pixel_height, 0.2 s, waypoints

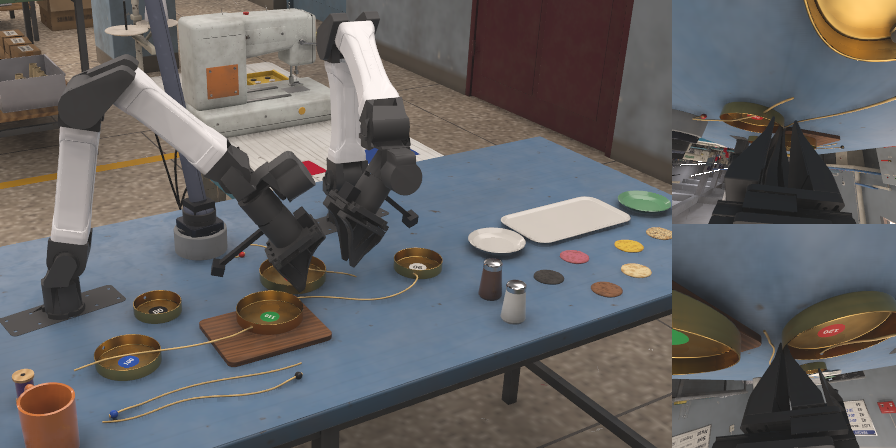R -56 764 1366, 56 81 15, -25 -1 97, 2. L 36 740 1427, -52 80 -29, 49 1 -87, 24. Camera 782, 1 43 90, 100 -1 0

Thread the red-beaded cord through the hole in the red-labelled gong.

R297285018500500501498 L350260036502516496500
